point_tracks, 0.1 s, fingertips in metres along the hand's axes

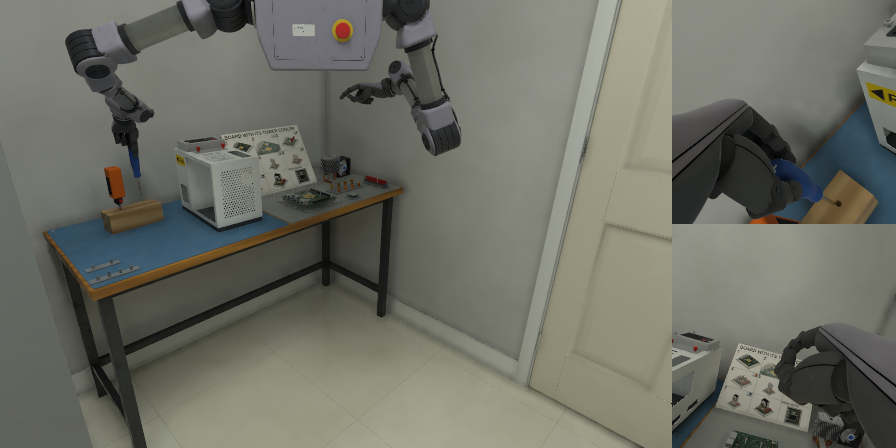R 61 -420 1500, -61 70 38, -51 -71 48, 0, tips 33 78 95, 26 110 121, 5 40 64, -11 38 58, -27 36 55. L -716 -251 1473, -1 92 40, 48 35 -80, 18, tips 15 -28 124, 22 -60 126, 5 -63 125, -12 -43 56, -28 -40 51. Base. Camera 1353, 1 -92 -38
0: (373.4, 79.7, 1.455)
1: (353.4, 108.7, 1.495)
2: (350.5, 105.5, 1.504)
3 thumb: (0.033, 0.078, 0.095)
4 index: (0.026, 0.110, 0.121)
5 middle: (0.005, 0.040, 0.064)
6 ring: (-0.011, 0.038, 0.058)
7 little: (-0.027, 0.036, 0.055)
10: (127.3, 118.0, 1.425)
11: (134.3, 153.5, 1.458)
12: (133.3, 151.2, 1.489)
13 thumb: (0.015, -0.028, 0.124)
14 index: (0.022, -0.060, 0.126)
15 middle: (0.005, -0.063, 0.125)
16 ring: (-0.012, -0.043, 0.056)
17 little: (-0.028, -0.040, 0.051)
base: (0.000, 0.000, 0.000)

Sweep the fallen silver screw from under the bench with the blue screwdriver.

0: (373.3, 79.7, 1.455)
1: (353.4, 108.7, 1.495)
2: (350.4, 105.5, 1.505)
7 little: (-0.027, 0.035, 0.055)
10: (127.2, 118.0, 1.426)
11: (134.0, 153.0, 1.464)
12: (133.4, 151.6, 1.483)
13 thumb: (0.020, -0.062, 0.109)
14 index: (0.020, -0.041, 0.118)
15 middle: (0.005, -0.046, 0.117)
17 little: (-0.028, -0.040, 0.050)
